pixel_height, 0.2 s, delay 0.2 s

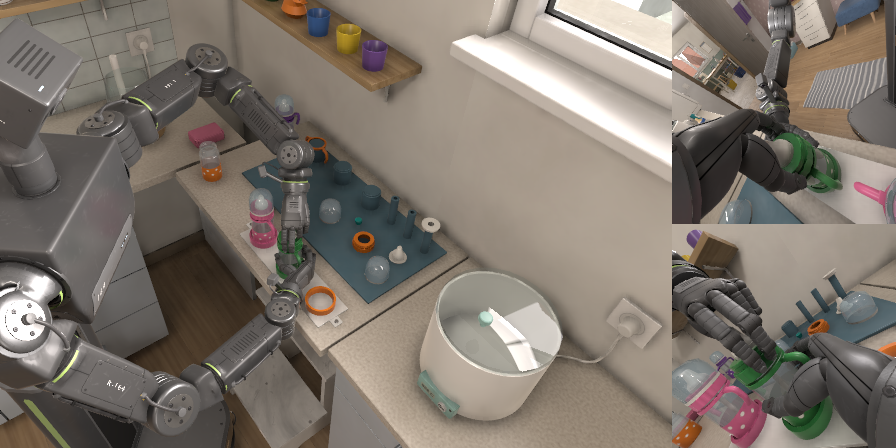R -62 956 821, -43 14 89, 90 0 44, 51, tips 13 8 105, 18 72 105, 3 72 106, -10 72 102, -23 68 91. L -65 909 827, 0 100 1, -2 -1 100, 53, tips 13 -7 105, 21 -72 105, 5 -73 105, -8 -34 50, -18 -33 45. Base. Camera 1028, 4 72 69, 100 -5 0

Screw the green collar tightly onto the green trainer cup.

R290252072500500500485t500525496i500488499m500492499r501496500l500500500 L289238119498590501485t501477497i499513499m500514498r500499499l500499499 B500500500
